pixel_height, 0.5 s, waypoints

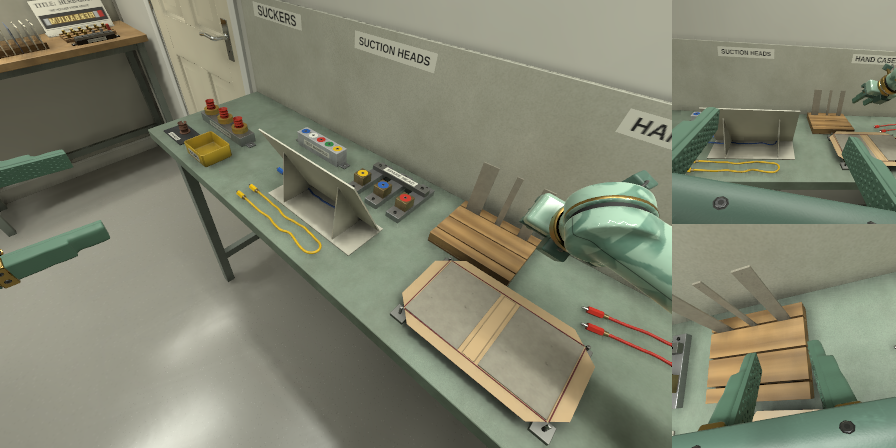R 356 394 372, 31 72 62, 76 20 -61, 43. L -269 214 254, 75 7 66, 64 17 -75, 110. Base. Camera 540, 0 71 71, 100 0 0

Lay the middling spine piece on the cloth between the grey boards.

R537206152508517462500 L071194326500500500500 B500500500
